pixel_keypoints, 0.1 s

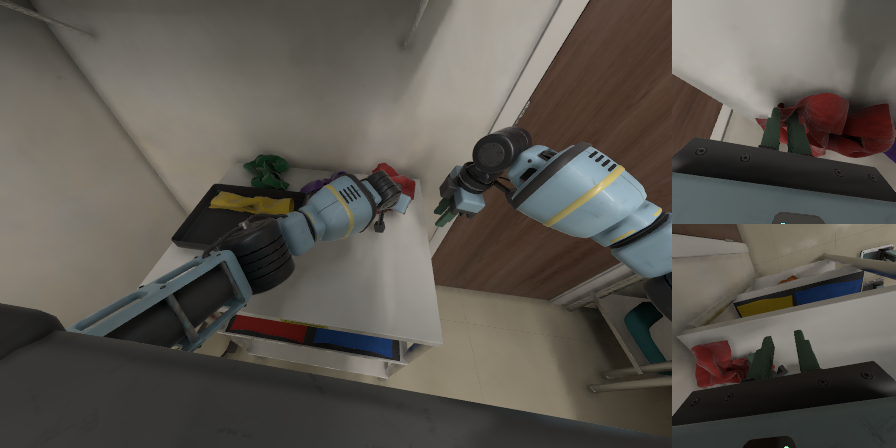R 269 -20 577, -15 55 82, -17 80 -57, 29. L 184 -66 713, 38 5 92, -83 -43 37, 11. Base. Head 8 50. Camera 517, 0 -65 -76

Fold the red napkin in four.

R632439500 L549458505552467502558470508 B500500500
